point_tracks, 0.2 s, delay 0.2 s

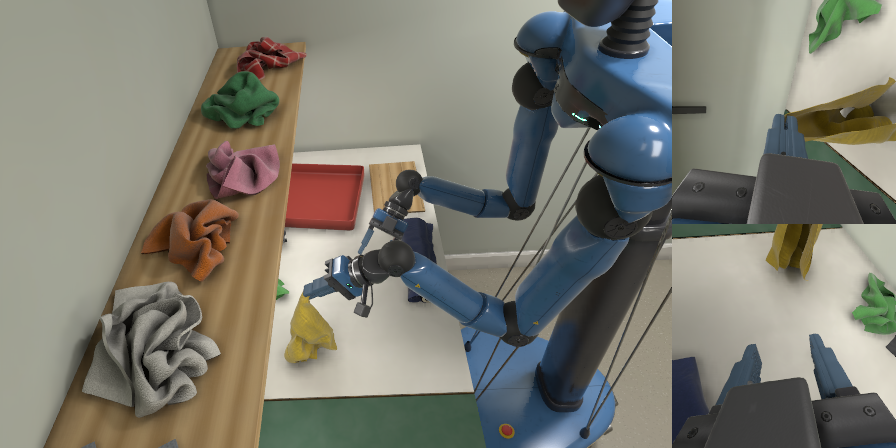R 99 87 1337, -46 89 -1, -89 -46 3, 56. L -58 152 1106, -82 36 45, 57 58 58, 2. Base. Camera 1855, -8 -73 -68
0: (391.2, 215.7, 1.338)
1: (383.4, 261.1, 1.336)
2: (358.8, 248.3, 1.338)
10: (353.7, 273.4, 1.053)
11: (312.2, 292.6, 1.113)
12: (306.4, 287.8, 1.100)
base: (0.000, 0.000, 0.000)

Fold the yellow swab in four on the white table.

0: (396.8, 217.6, 1.341)
1: (388.5, 262.5, 1.318)
2: (363.8, 249.0, 1.327)
10: (368.1, 262.2, 1.016)
11: (325.8, 276.4, 1.088)
12: (320.1, 272.3, 1.075)
